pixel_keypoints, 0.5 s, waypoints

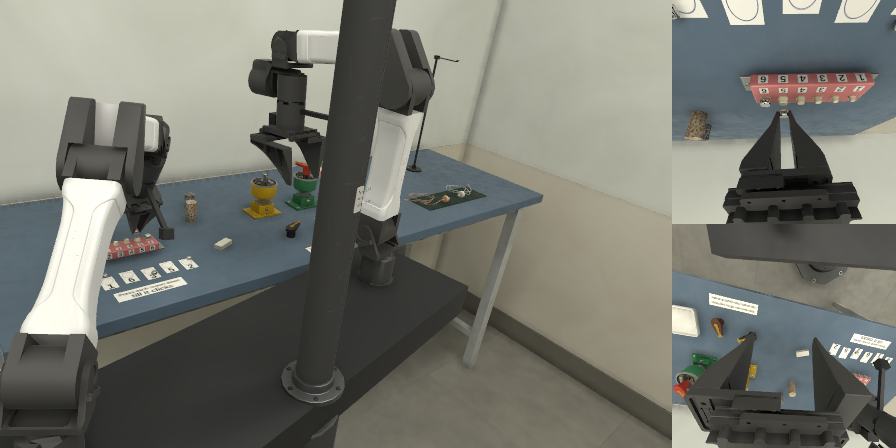R -67 -97 1017, -8 92 39, -66 24 -71, 75. L -418 9 1050, -50 51 70, -70 24 -68, 12. Camera 554, 13 -90 -42

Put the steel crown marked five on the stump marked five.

R470339500 L315458497297510498308505494
